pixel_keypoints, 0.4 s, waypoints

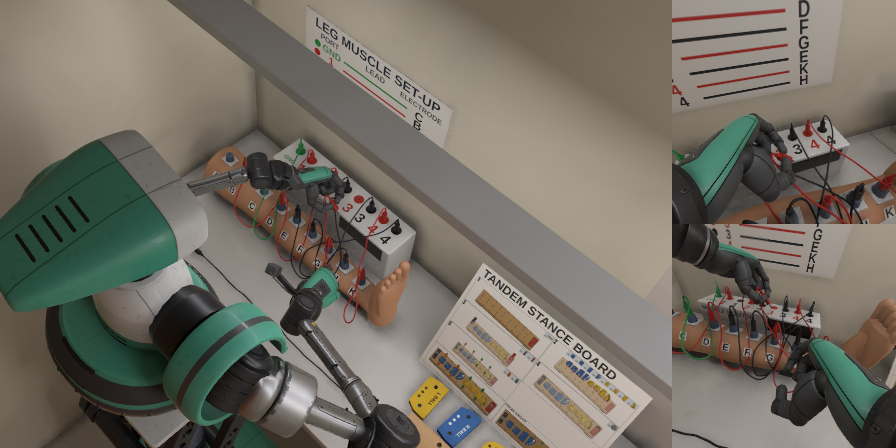R -63 134 1705, -31 13 94, 76 -57 32, 11, tips 17 28 106, 17 66 107, 6 44 74, -10 40 66, -21 39 59. L -1 -44 1766, 45 71 54, -68 67 -31, 1, tips 18 -33 107, 18 -54 110, 7 -45 63, -10 -42 56, -22 -42 51. Base. Camera 2420, 6 -58 -81

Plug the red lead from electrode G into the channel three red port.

R487582500467592501475582499t500499500i500500500m500500500r500500500l501500499 L491405501507461511510455511t502478485i506523481m500500501r500500500l501500500 B500500500
